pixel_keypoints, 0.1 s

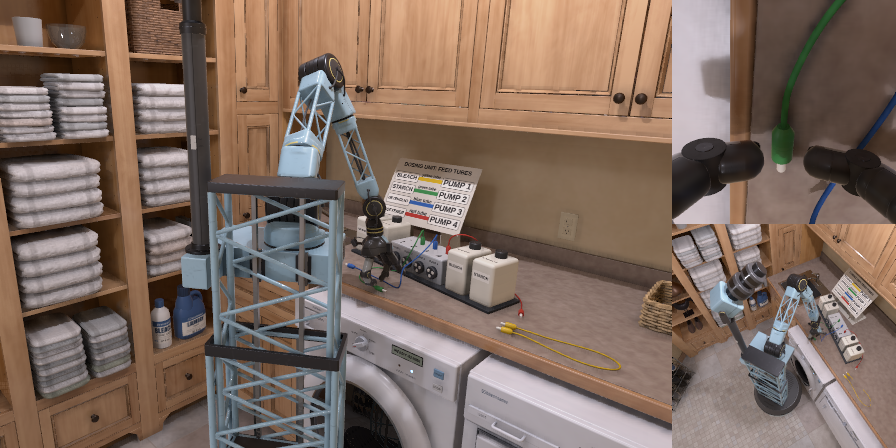R 149 207 1780, 7 97 23, 63 -22 74, 26, tips 0 -26 158, 30 125 157, 0 23 160, -30 119 162. Base. Camera 1669, 2 -96 -27

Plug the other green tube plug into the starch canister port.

R539543503537594502544588502t500500500i500500500m500500501r500506494 B500500500
